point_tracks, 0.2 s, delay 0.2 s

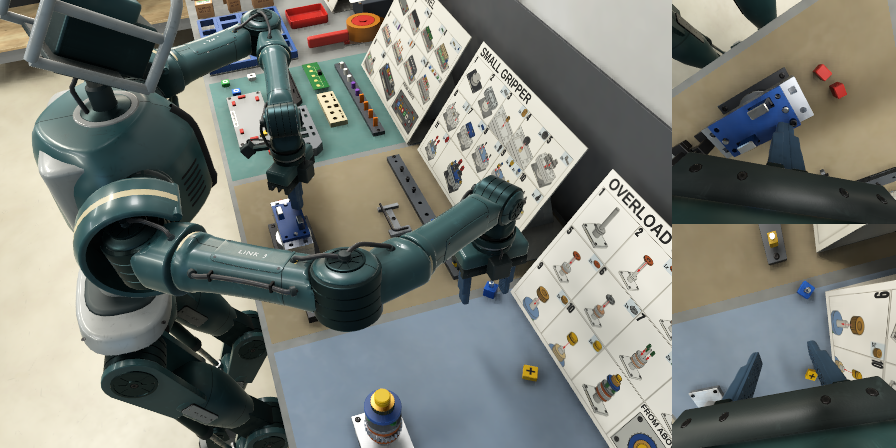R 256 115 1055, 7 72 69, 96 -23 14, 63. L -82 -44 1286, 8 72 69, 44 -65 62, 0. Base. Camera 938, -7 -72 -69
0: (490.2, 240.7, 0.972)
1: (460.8, 295.5, 1.049)
2: (505.3, 283.7, 1.061)
10: (288.3, 156.6, 1.203)
11: (298.3, 198.9, 1.292)
12: (293.7, 204.8, 1.280)
base: (0.000, 0.000, 0.000)

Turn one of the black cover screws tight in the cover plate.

0: (489.9, 240.5, 0.972)
1: (460.5, 295.3, 1.049)
2: (505.1, 283.6, 1.061)
10: (286.5, 157.4, 1.203)
11: (297.7, 200.4, 1.291)
12: (289.8, 204.8, 1.282)
